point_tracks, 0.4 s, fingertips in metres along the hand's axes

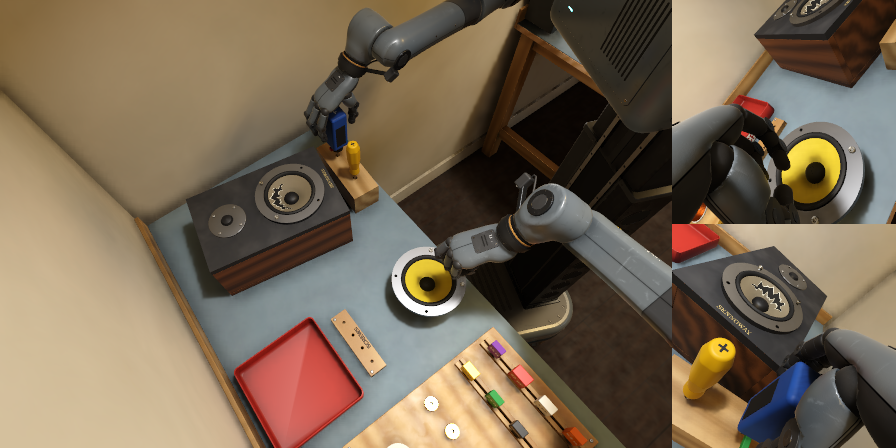R 2 -229 979, 8 48 88, -86 48 -18, 64, tips 16 6 123, 27 87 125, 6 87 125, -16 88 121. L 244 75 815, 8 48 87, 99 -14 -1, 4, tips 17 -32 107, 25 -61 109, 6 -44 75, -13 -41 67. Base. Camera 928, -9 -48 -87
0: (331.1, 86.0, 0.874)
1: (351.1, 117.3, 0.986)
2: (320.2, 133.0, 0.971)
3 thumb: (0.016, 0.006, 0.123)
4 index: (0.027, 0.087, 0.125)
5 middle: (0.006, 0.087, 0.125)
6 ring: (-0.016, 0.088, 0.121)
10: (472.8, 233.2, 0.710)
11: (466.2, 260.6, 0.814)
12: (453.7, 262.4, 0.815)
13 thumb: (0.017, -0.032, 0.107)
14 index: (0.025, -0.061, 0.109)
15 middle: (0.006, -0.044, 0.075)
16 ring: (-0.013, -0.041, 0.067)
base: (0.000, 0.000, 0.000)

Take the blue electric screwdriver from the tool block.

0: (331.0, 86.0, 0.874)
1: (349.2, 118.3, 0.985)
2: (322.1, 132.0, 0.972)
3 thumb: (0.017, 0.012, 0.123)
4 index: (0.027, 0.084, 0.125)
5 middle: (0.006, 0.081, 0.125)
6 ring: (-0.016, 0.084, 0.121)
14 index: (0.025, -0.062, 0.109)
